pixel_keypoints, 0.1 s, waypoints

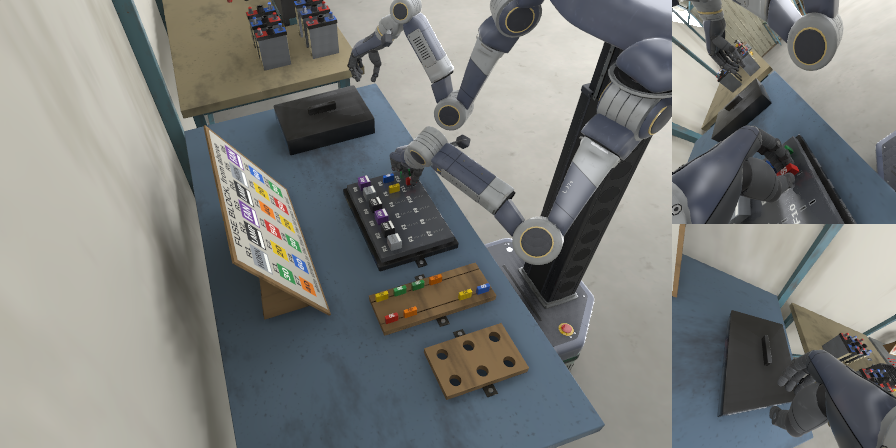R 88 -437 1482, 8 67 74, -95 -17 26, 30, tips 15 25 124, 21 69 125, 4 69 125, -12 70 122, -28 72 109. L 201 -121 1319, 8 65 76, 26 72 -64, 4, tips 15 -38 124, 24 -58 125, 5 -56 125, -10 -43 56, -22 -42 51. Base. Camera 993, -8 -66 -75

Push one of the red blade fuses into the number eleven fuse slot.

R527223500536280501521279499t500500500i500500500m500500500r500500500l500500500 L576382504576436506574430502t501480492i498509496m500510495r500500500l500500500 B500500500
